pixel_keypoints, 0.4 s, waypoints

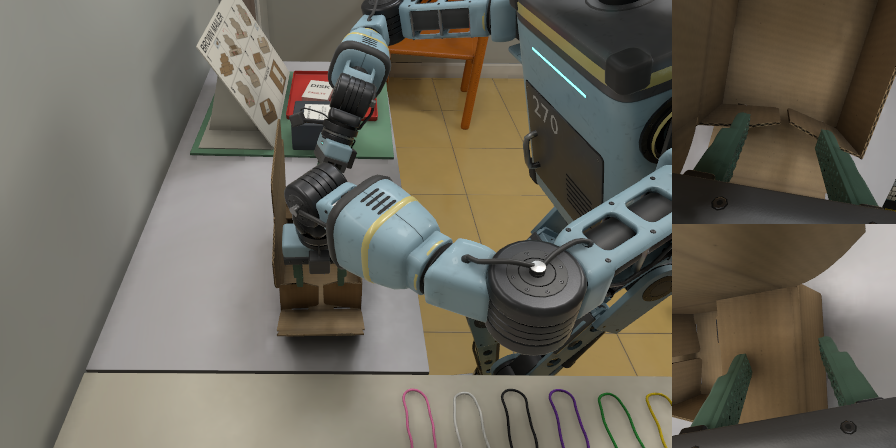R -40 -54 1013, -34 90 28, -17 -35 92, 59. L -27 93 866, -1 64 77, 100 -2 3, 58. Base. Camera 733, 1 -74 -67

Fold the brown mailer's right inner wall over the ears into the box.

R506400493478488507473458505 L482521507505584506464587507 B500500500
